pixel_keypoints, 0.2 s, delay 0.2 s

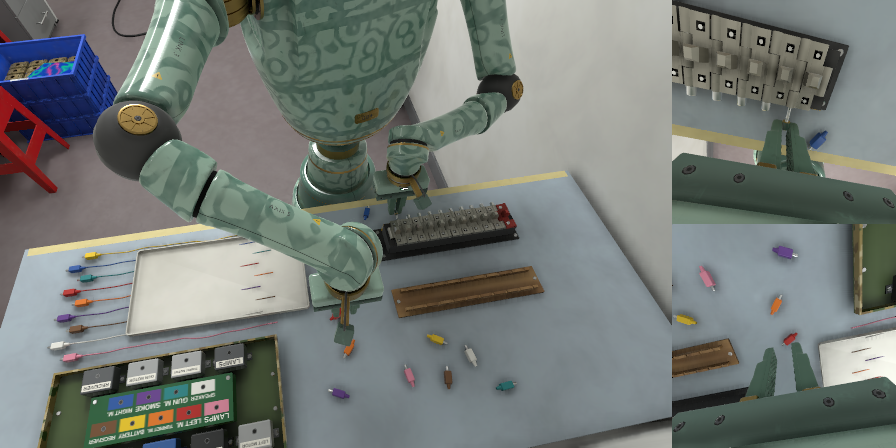R 15 153 668, -1 53 85, -98 14 -10, 20. L 140 -37 875, 1 53 84, -99 14 -7, 8. Base. Camera 769, 0 -54 -84

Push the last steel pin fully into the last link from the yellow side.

R509585500 L566436489555485490563483489 B500500500
